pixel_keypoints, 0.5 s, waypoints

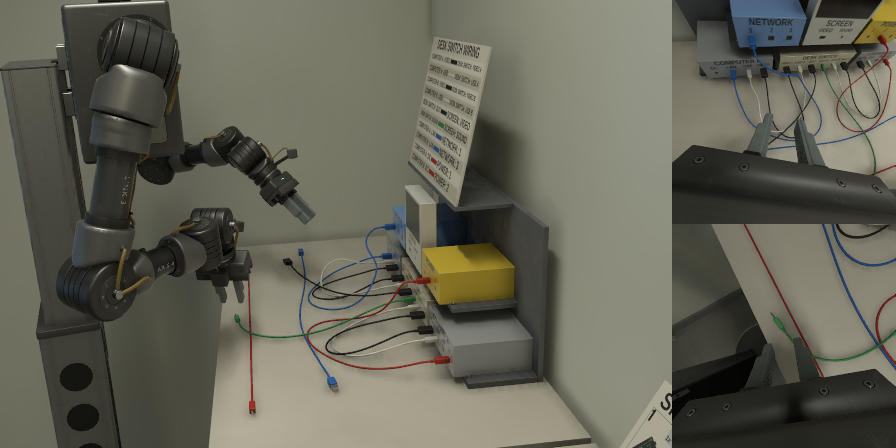R -226 157 1589, 10 74 67, 99 0 -14, 28. L -70 -19 1787, 71 71 0, -29 29 -91, 31. Base. Camera 1486, -5 -95 -29

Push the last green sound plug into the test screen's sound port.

R393557526388614523410612527 L436435500 B500500500
